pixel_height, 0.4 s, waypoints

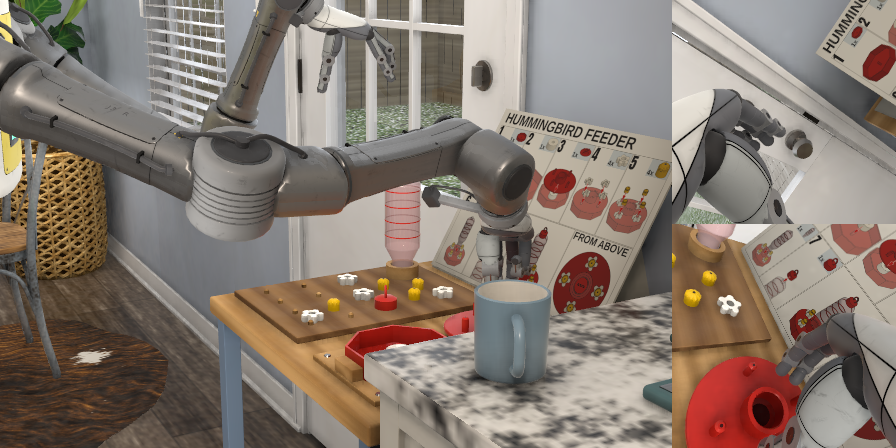R 221 452 1342, -1 100 1, 36 0 93, 61, tips 12 12 134, 25 90 136, 6 90 135, -11 43 71. L 33 196 1785, 12 95 30, -97 18 -18, 104, tips 9 10 133, 25 -112 135, 6 -113 135, -11 -113 131. Base. Camera 508, 0 25 97, 100 1 0

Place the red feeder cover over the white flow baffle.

R497296054500500499499t500501500i500500500m500499500r500500500 L355079312 B500500500
